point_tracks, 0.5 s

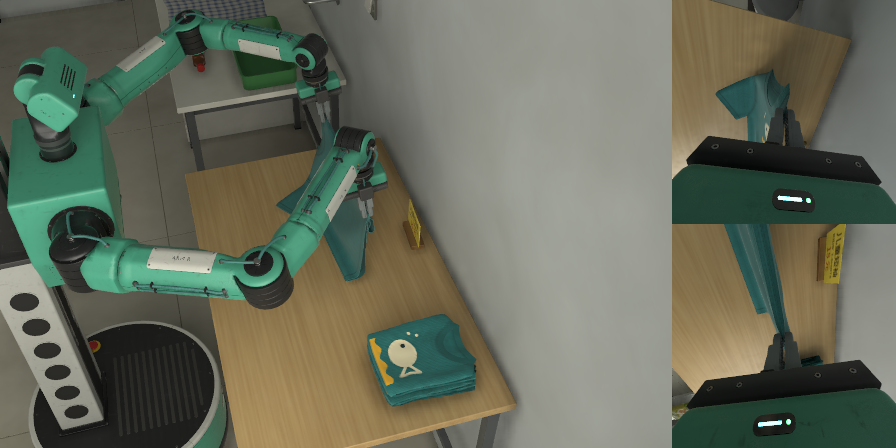R 72 -31 1778, 16 68 71, 95 -30 7, 4. L -30 -294 2052, 16 68 71, 95 -31 8, 5. Base. Camera 1438, -3 -72 -69
0: (358.8, 172.9, 1.692)
1: (360.7, 211.5, 1.777)
2: (370.5, 208.5, 1.779)
10: (315.8, 79.2, 1.967)
11: (328.2, 113.9, 2.053)
12: (319.5, 116.6, 2.051)
base: (0.000, 0.000, 0.000)

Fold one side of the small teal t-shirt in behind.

0: (358.9, 169.7, 1.686)
1: (361.2, 208.7, 1.771)
2: (371.8, 205.2, 1.772)
10: (315.8, 76.2, 1.961)
11: (329.1, 110.8, 2.047)
12: (319.9, 113.8, 2.045)
base: (0.000, 0.000, -0.001)
